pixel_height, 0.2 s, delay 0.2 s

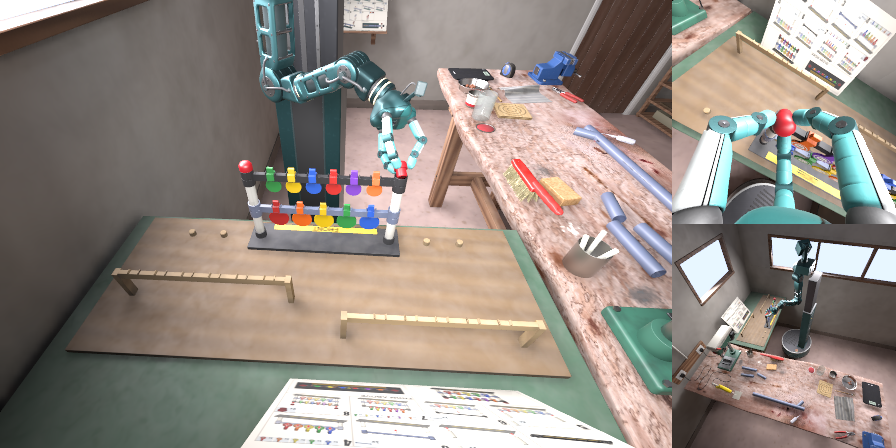R 140 364 548, 13 60 -79, -99 12 -7, 24, tips 0 -20 151, 18 10 152, -18 10 151. Base. Camera 612, 0 71 71, 100 -1 0

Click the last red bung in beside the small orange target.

R400159258502500500485t500507497i490494495m509495496 B500500500
